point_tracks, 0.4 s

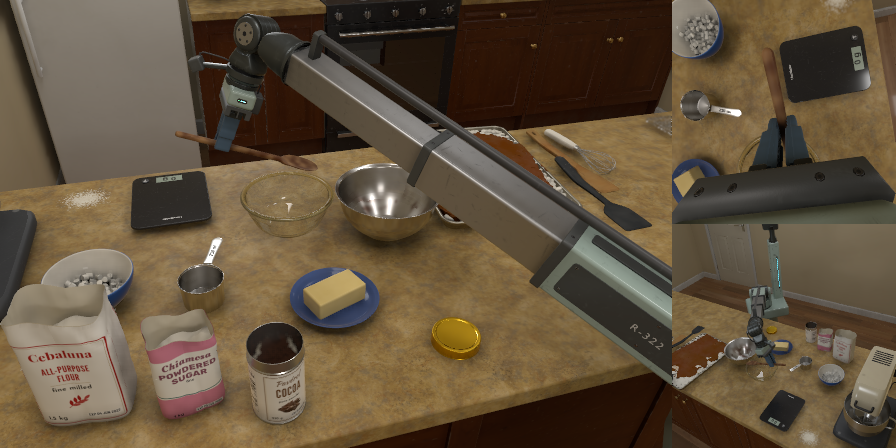R -223 -161 1090, -38 82 44, -26 -55 79, 11. Camera 682, 1 -82 -57
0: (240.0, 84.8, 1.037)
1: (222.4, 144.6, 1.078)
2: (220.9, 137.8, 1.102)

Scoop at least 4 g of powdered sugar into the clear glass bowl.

0: (234.8, 85.4, 0.933)
1: (202.1, 147.0, 0.959)
2: (200.1, 142.2, 0.975)
